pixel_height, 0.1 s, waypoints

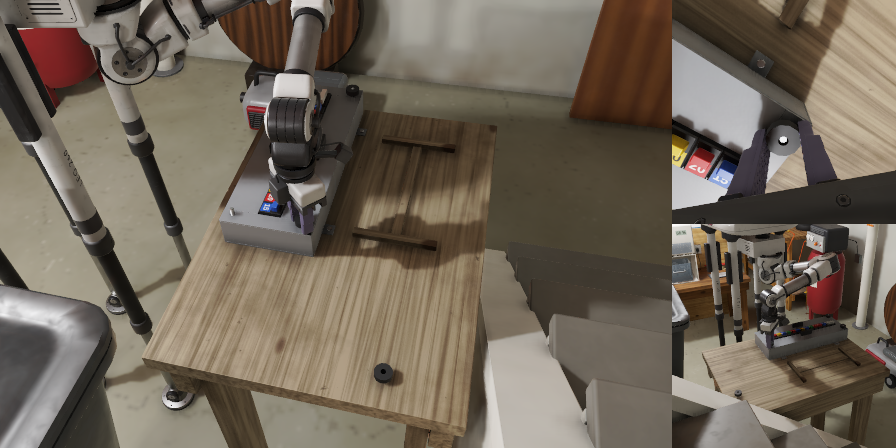R -89 778 710, 0 100 0, 54 0 -84, 28. Base. Camera 856, -3 74 67, 100 4 0

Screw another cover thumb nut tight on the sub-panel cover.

R300219078500576500496 B500500500
